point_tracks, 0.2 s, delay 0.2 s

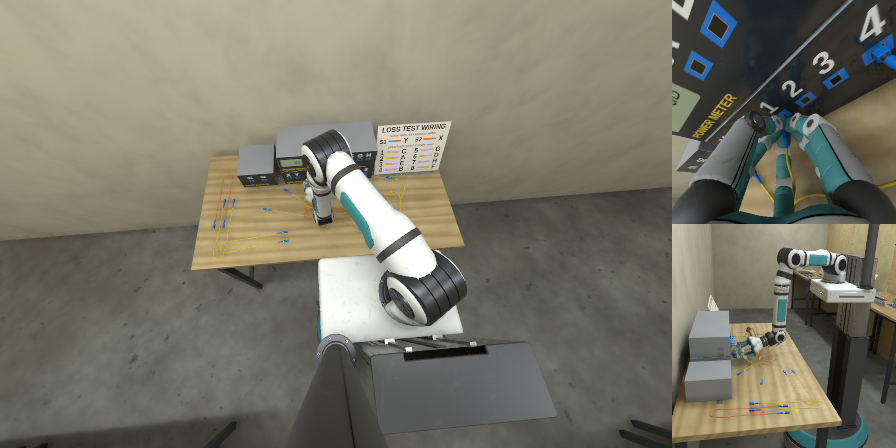R -117 -210 1082, -26 -71 66, -9 70 71, 7, tips 0 -8 145, 8 1 145, 8 13 149, -7 9 148, -10 -1 146. Base. Camera 950, 0 -41 -91
0: (316.0, 195.1, 1.003)
1: (310.9, 177.2, 1.073)
2: (310.8, 181.9, 1.092)
3: (0.000, -0.008, 0.145)
4: (0.008, 0.001, 0.145)
5: (0.008, 0.013, 0.149)
6: (-0.007, 0.009, 0.148)
7: (-0.010, -0.001, 0.146)
base: (0.000, 0.000, 0.000)

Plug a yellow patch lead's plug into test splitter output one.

0: (315.8, 192.6, 1.006)
1: (310.8, 175.4, 1.077)
2: (310.7, 179.0, 1.092)
3: (0.000, -0.005, 0.146)
4: (0.000, -0.001, 0.141)
5: (0.005, 0.006, 0.146)
6: (0.000, 0.001, 0.144)
7: (0.000, -0.003, 0.141)
